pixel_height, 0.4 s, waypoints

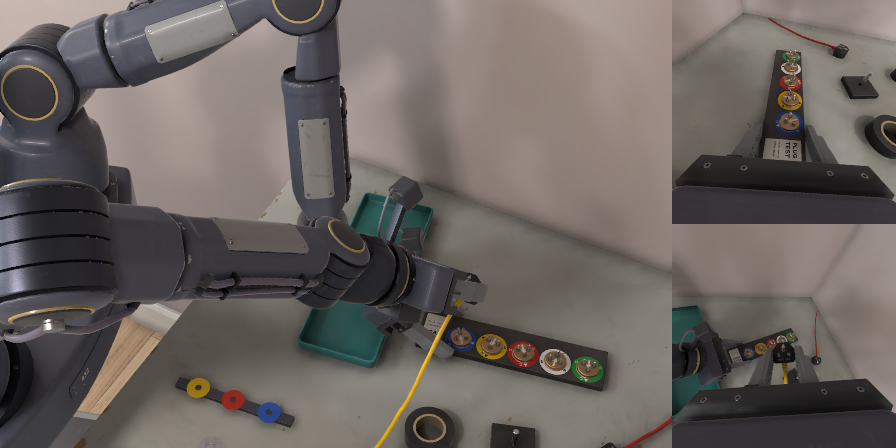R 139 849 692, 69 63 37, 68 -36 -64, 29. L 147 1064 793, 75 62 -23, -29 0 -96, 60. Base. Camera 1079, 0 73 68, 100 0 0

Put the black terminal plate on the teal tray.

R462287230500500500471 L447326021500500500490 B500500500
